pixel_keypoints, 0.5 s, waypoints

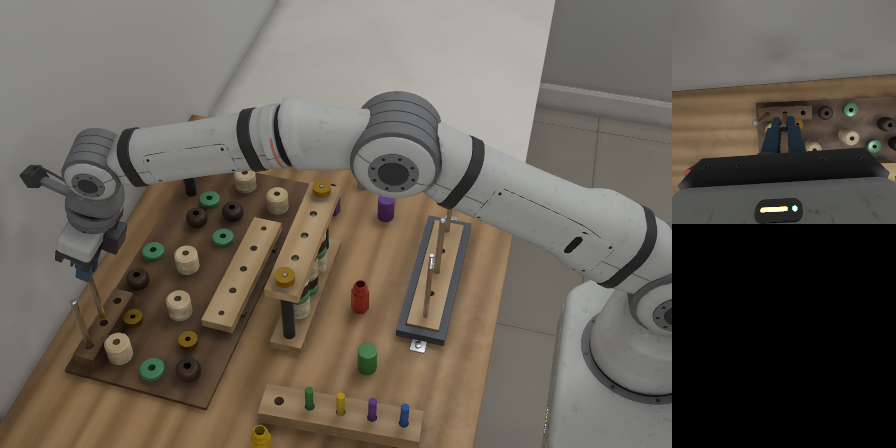R -355 63 1215, -27 61 74, 26 -70 67, 9. Base. Camera 1082, -1 -69 -72

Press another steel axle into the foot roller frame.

R293395444281495448285479444 B500500500
